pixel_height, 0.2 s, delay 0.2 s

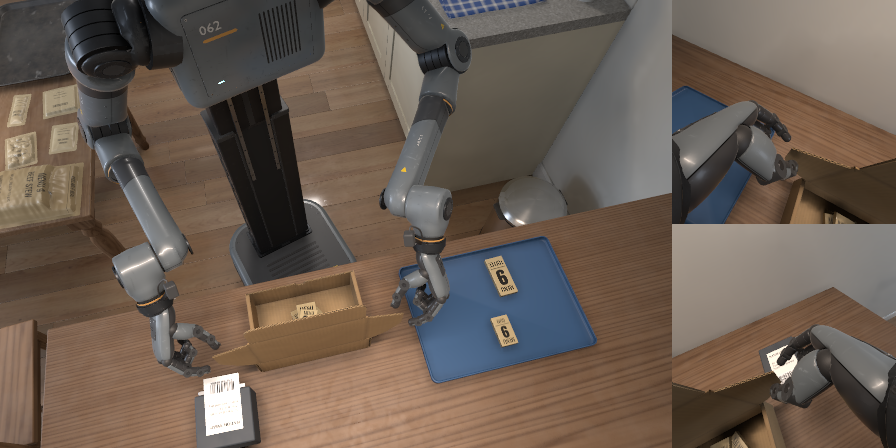R -278 944 220, 69 71 -11, -42 28 -86, 17, tips 17 24 124, 26 69 125, 6 44 75, -13 40 67. L 116 942 307, -58 71 -40, -75 -28 60, 17, tips 17 -23 123, 26 -69 125, 6 -43 75, -13 -40 66. Base. Camera 1147, -2 88 47, 100 3 0

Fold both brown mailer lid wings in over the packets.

R219352203500500500491t500506500i500493500m500499500r500501500 L394312205500500500492t500495500i500506500m500499500r500500501 B500500500
